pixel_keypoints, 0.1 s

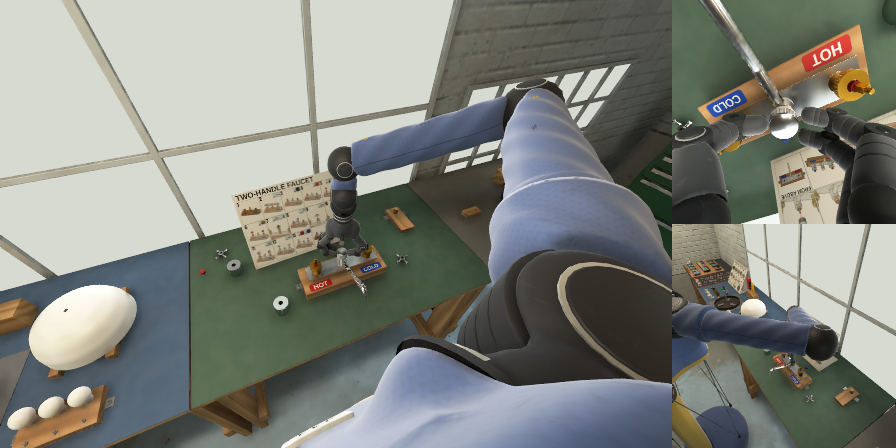R 21 104 914, 0 70 72, -99 -9 8, 37, tips 0 -31 159, 15 29 160, -15 29 161. Base. Camera 846, 0 -70 -71

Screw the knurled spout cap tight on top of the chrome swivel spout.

R506508500514539510496546490t500500500i500500500m500501500 B500500500
